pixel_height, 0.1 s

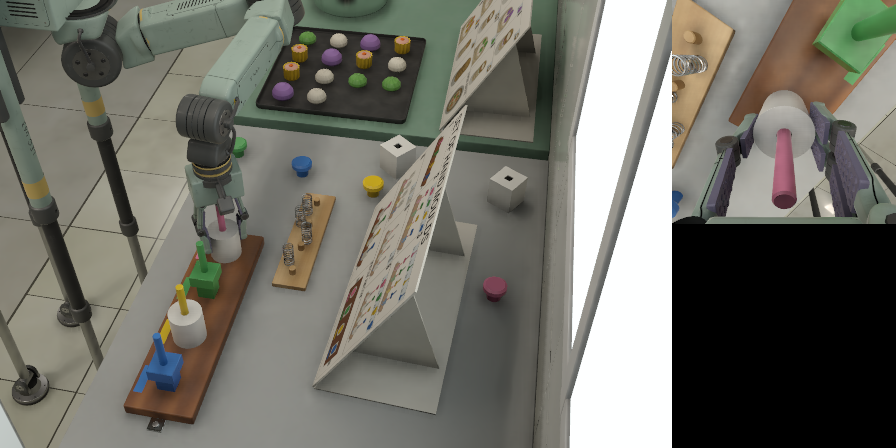R -220 1015 1044, 0 100 0, -94 0 -34, 52. Base. Camera 1081, -2 69 72, 100 2 0

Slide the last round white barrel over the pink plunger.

R222232066500500500515
